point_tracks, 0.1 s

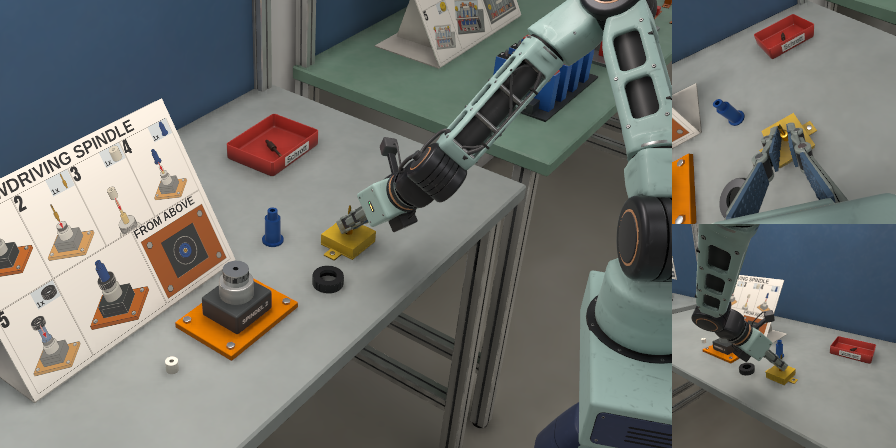R 28 -4 1578, -43 26 86, 80 -32 50, 12. Camera 977, 3 -81 -59
0: (384.0, 201.9, 1.474)
1: (343.5, 223.9, 1.570)
2: (358.3, 218.0, 1.586)

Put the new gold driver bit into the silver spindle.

0: (384.1, 200.4, 1.473)
1: (346.4, 221.3, 1.571)
2: (355.5, 217.7, 1.581)
